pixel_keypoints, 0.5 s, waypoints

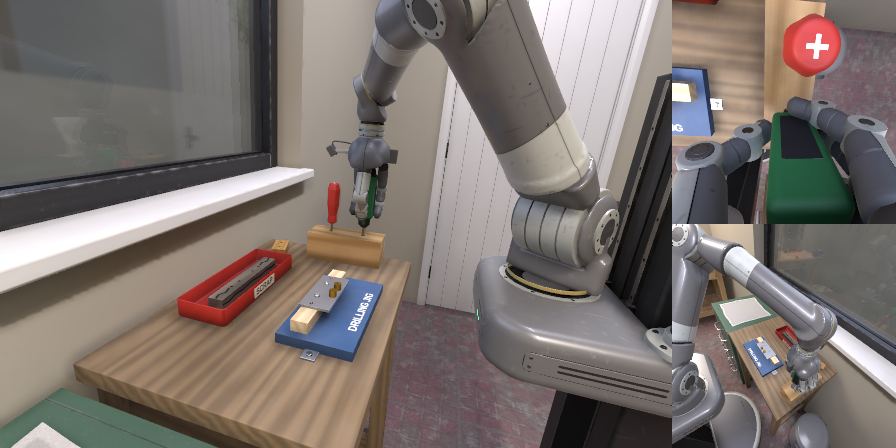R 70 -35 843, -6 94 33, 29 -30 91, 36, tips 0 -23 175, 30 12 175, 0 37 179, -30 13 175. Camera 1200, 5 -95 -29

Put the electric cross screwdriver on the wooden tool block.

R532404499524482493530471505t500492500i500510501m500507500r500509501
